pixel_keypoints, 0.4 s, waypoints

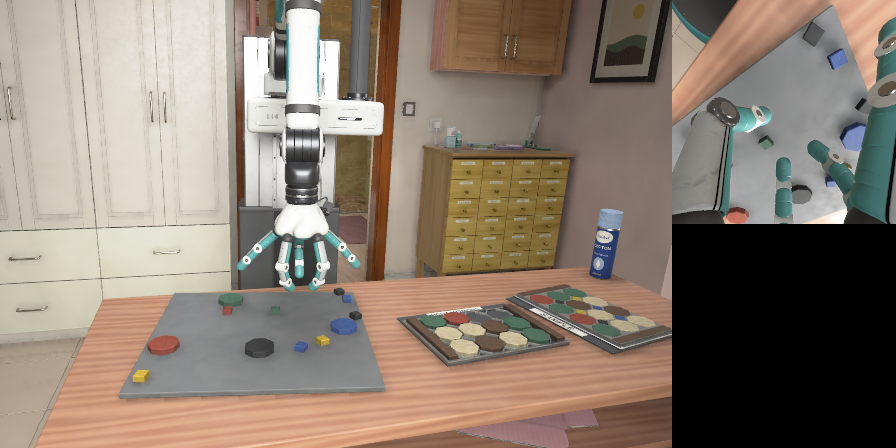R -67 103 938, -3 97 26, 14 26 -96, 54, tips 0 -35 147, 112 -36 130, 21 29 146, -21 28 147, -112 -36 129. Base. Camera 412, 4 -97 -26

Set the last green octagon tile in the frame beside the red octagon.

R393489518398568520390590515i500500500m500500500r500500500l500500500 B500500500
